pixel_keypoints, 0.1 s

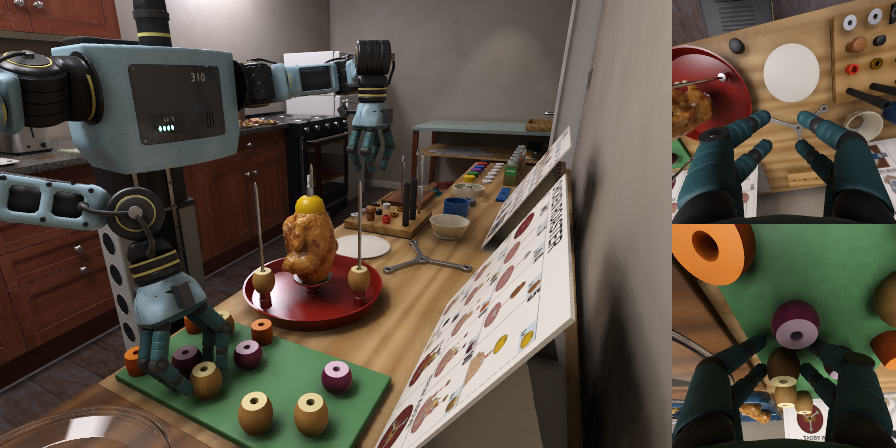R -187 197 526, 31 94 10, 61 -28 74, 35, tips 18 -26 131, 19 26 131, -19 26 132, -19 -26 132. L 79 -132 878, 2 94 34, 65 -27 71, 27, tips 18 21 131, 19 -22 131, -19 -21 131, -19 21 131. Base. Camera 1197, -2 -94 -34

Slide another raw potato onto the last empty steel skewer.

R333541489345685486383652493t500500500i500500500m500496500r500504500 L535327500539408497529413503t500500500i500501500m500500500r500500500
